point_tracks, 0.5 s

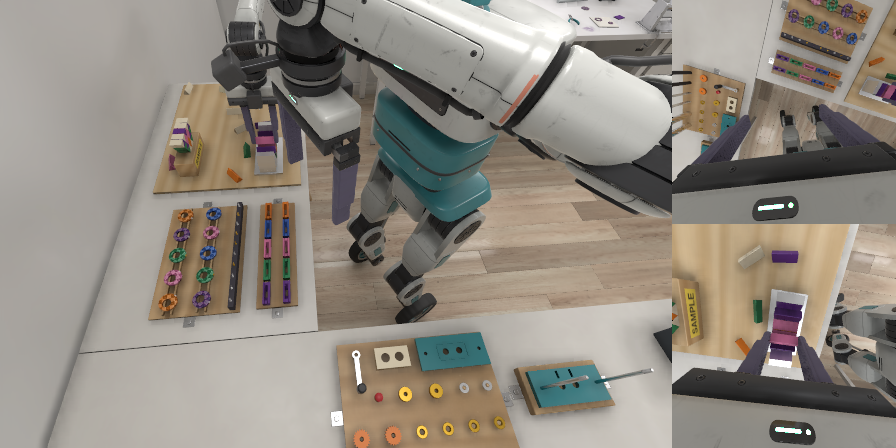R -195 -237 872, -3 56 83, 99 -7 8, 49. L -30 -62 481, -2 56 83, -52 -71 47, 128. Base. Camera 1532, 2 -56 -83
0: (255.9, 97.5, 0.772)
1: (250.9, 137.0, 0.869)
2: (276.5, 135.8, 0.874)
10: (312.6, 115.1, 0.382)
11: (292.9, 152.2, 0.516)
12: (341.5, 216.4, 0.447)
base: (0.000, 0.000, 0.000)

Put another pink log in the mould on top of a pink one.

0: (257.1, 103.4, 0.786)
1: (253.2, 141.6, 0.883)
2: (276.2, 140.4, 0.888)
10: (312.5, 115.2, 0.382)
11: (292.8, 152.2, 0.516)
12: (341.4, 216.4, 0.447)
